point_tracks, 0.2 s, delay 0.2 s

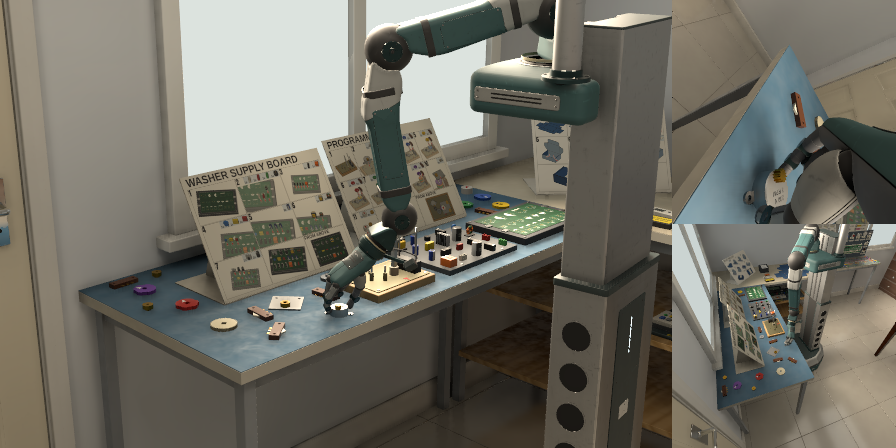R 7 178 2147, -18 80 58, -85 16 -49, 23, tips 16 20 124, 15 72 125, 6 44 70. Base. Camera 1625, -1 -95 -31
0: (348.7, 262.2, 2.078)
1: (346.5, 303.1, 2.158)
2: (329.8, 307.1, 2.137)
3: (0.016, 0.020, 0.124)
4: (0.015, 0.072, 0.125)
5: (0.006, 0.044, 0.070)
base: (0.000, 0.000, 0.000)

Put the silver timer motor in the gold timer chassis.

0: (364.0, 272.2, 2.070)
1: (345.2, 303.1, 2.160)
2: (332.8, 308.1, 2.133)
3: (0.015, 0.022, 0.124)
4: (0.015, 0.069, 0.125)
5: (0.006, 0.044, 0.071)
